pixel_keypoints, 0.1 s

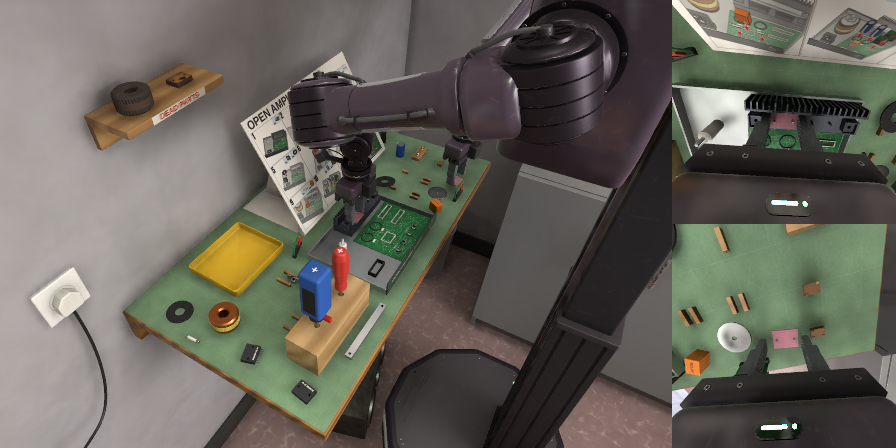R 323 -132 1269, 1 72 69, 64 -53 55, 49. L 46 -25 1140, 1 72 69, 52 -59 62, 37. Base. Camera 804, -1 -72 -69

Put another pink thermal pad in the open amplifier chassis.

R627371504612437503625419503 L519425501523475499513494503 B500500500
